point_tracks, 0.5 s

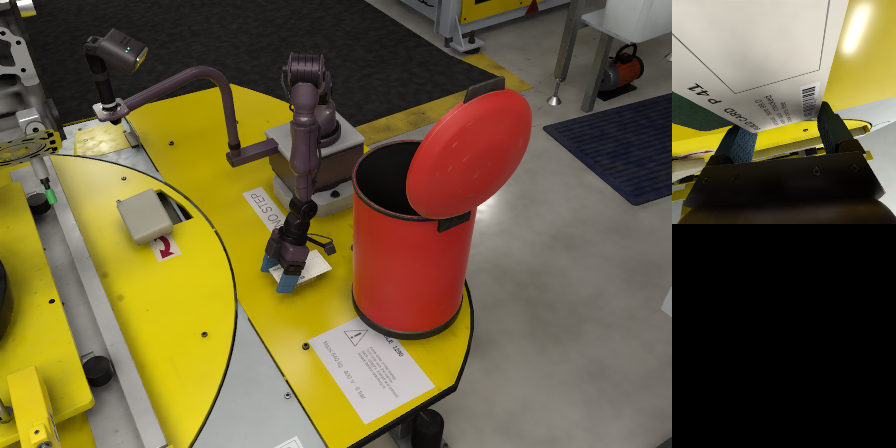R -134 122 1448, -35 87 35, 49 49 -72, 75. Camera 1088, -2 -75 -67
0: (293.2, 230.7, 1.406)
1: (267.6, 265.2, 1.482)
2: (285.4, 288.0, 1.413)

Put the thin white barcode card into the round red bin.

0: (292.2, 219.7, 1.384)
1: (266.7, 255.8, 1.459)
2: (283.7, 277.3, 1.394)
